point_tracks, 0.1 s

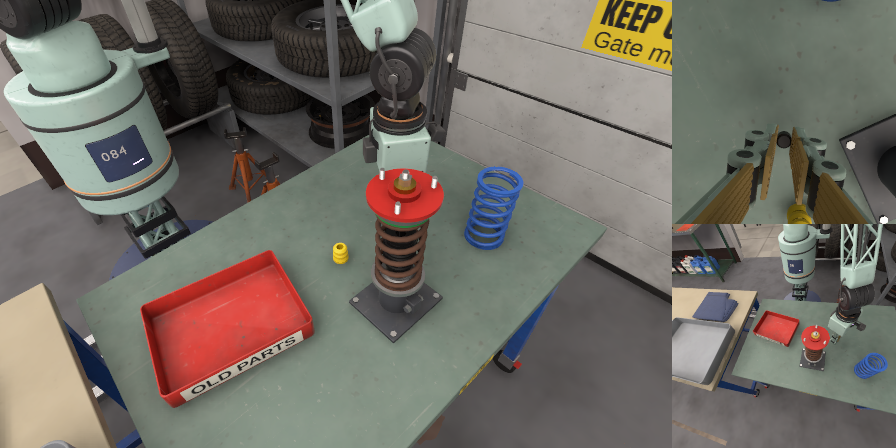R 120 -9 849, 5 70 71, 13 71 -70, 15. Camera 665, -6 -70 -71
0: (394.1, 175.1, 0.763)
1: (389.0, 213.3, 0.861)
2: (392.7, 224.8, 0.837)

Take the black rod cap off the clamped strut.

0: (392.8, 185.6, 0.783)
1: (389.1, 223.2, 0.878)
2: (391.6, 232.4, 0.858)
